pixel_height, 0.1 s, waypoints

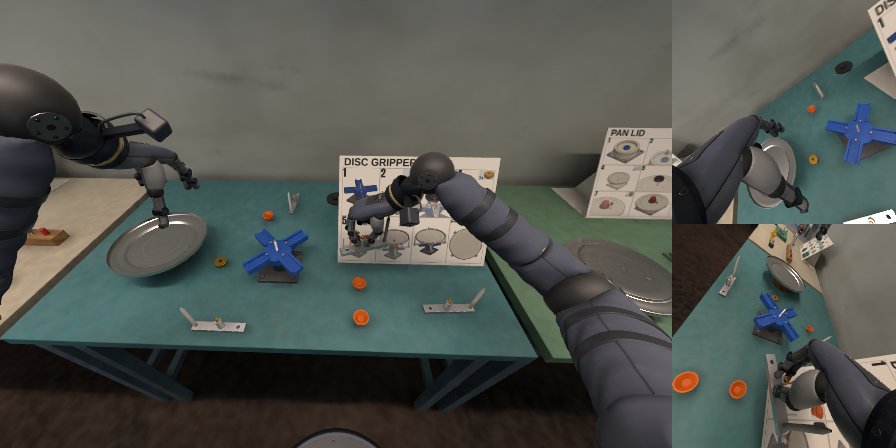R 65 405 386, 0 100 0, -93 0 36, 6, tips 16 37 124, 24 57 125, 7 57 125, -10 42 56, -22 42 51. L -299 266 358, 0 100 0, 5 0 -100, 96, tips 15 12 123, 23 -106 124, 6 -106 125, -10 -40 66, -21 -39 60. Base. Head -3 42. Camera 548, 0 67 74, 100 0 0

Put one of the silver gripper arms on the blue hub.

R321225153501467501494t501511497i499495498m500496498r500500500l500500500 L177200282500500500500t500500500i500500500m500500500r500501501l500499500
